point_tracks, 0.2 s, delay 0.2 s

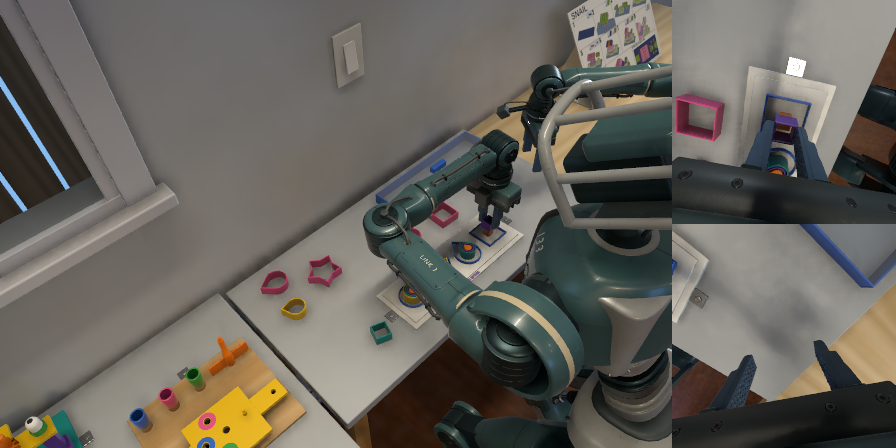R 488 -167 1309, 11 70 71, -5 -71 70, 71. L 356 -11 1224, 11 69 71, 64 50 -58, 25. Base. Camera 963, -10 -69 -71
0: (539.2, 115.2, 1.224)
1: (537.1, 167.5, 1.277)
2: (525.6, 144.8, 1.341)
10: (493.7, 179.7, 1.138)
11: (496.4, 223.3, 1.210)
12: (480.4, 213.7, 1.237)
base: (0.000, 0.000, 0.000)

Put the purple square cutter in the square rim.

0: (539.2, 115.2, 1.224)
1: (537.1, 167.5, 1.277)
2: (525.6, 144.9, 1.341)
10: (492.4, 187.2, 1.154)
11: (494.6, 229.5, 1.227)
12: (480.0, 220.5, 1.251)
